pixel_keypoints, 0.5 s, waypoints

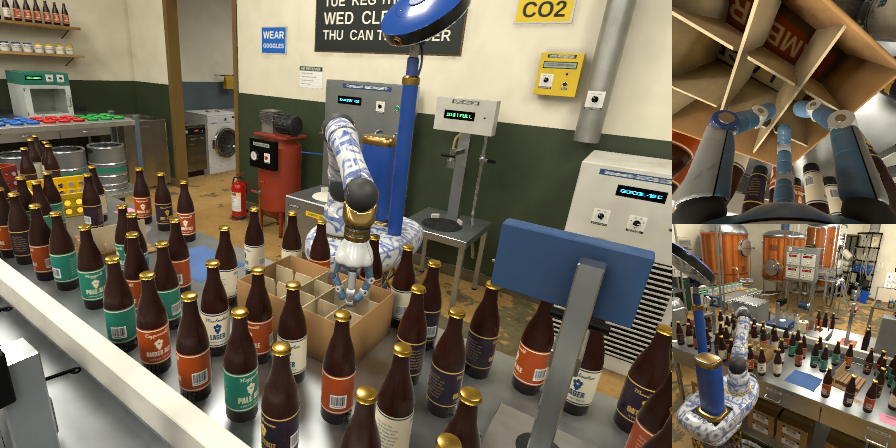R 32 173 1003, -9 94 31, 82 25 -51, 24, tips 0 -19 147, 19 10 147, -17 10 147. Base. Camera 632, 5 -94 -34

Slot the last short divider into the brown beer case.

R483472544474538542485545545i497499499m500499499 B500500500
